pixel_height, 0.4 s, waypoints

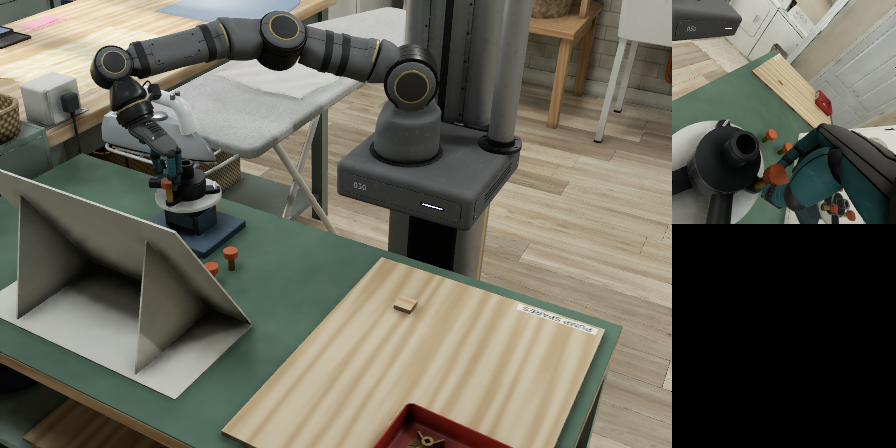R -292 677 1211, 0 100 0, 76 0 -65, 11, tips 13 22 105, 13 55 106, 5 36 62. Base. Camera 811, 0 53 85, 100 -1 0

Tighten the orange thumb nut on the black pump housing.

R167180134500556500489t501515496i502485495m500500495 B500500500
